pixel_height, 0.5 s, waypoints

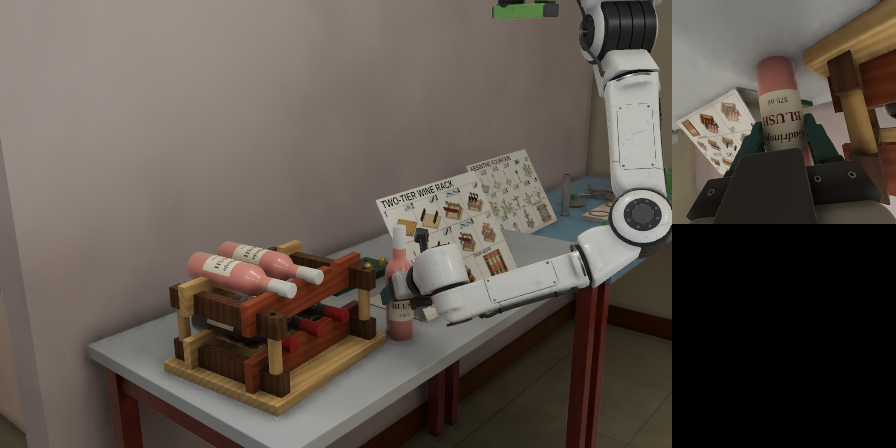R 119 527 1306, -25 54 80, -95 0 -30, 57. Base. Camera 619, -1 27 96, 100 3 0

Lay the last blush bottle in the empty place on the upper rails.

R399269146498505500490 B500500500
